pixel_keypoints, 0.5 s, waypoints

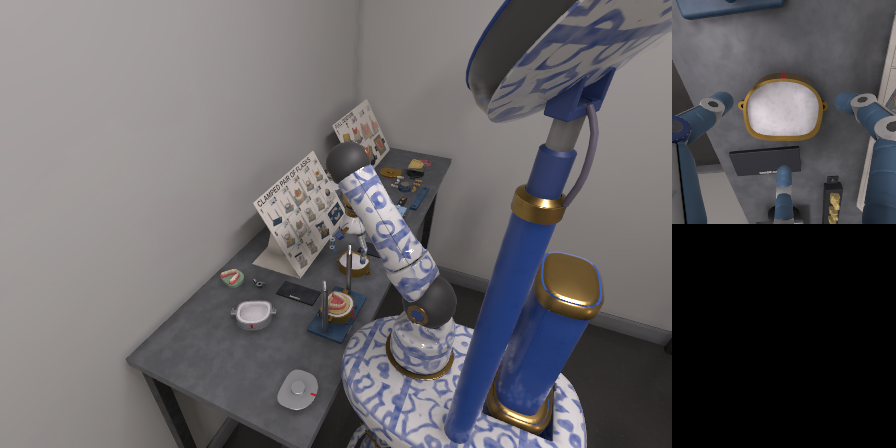R 56 86 1294, -1 82 58, -48 -51 71, 107, tips 0 -61 147, 53 31 147, -53 31 147. Base. Camera 902, 0 -82 -58

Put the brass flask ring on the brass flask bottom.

R517516528526575525506541528t500500500i500500500m500500500 B500500500
